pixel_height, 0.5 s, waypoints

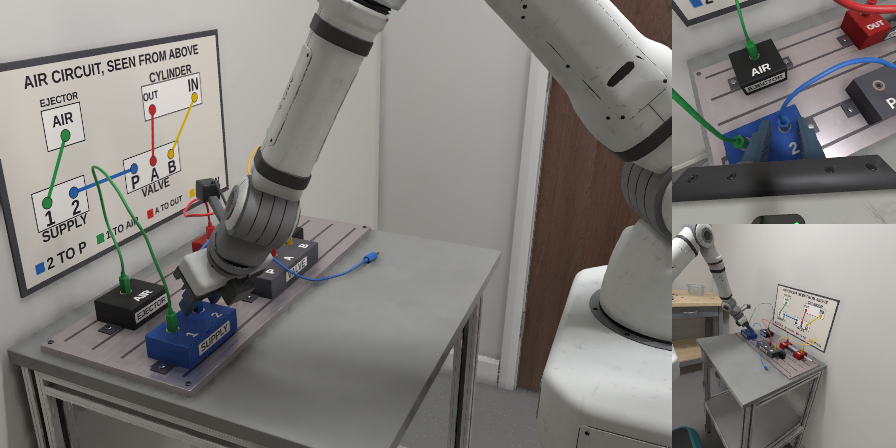R -188 429 797, -46 75 47, 70 -1 71, 32. Base. Camera 495, 0 37 93, 100 1 0

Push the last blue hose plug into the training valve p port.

R209280103501494492500 B500500500
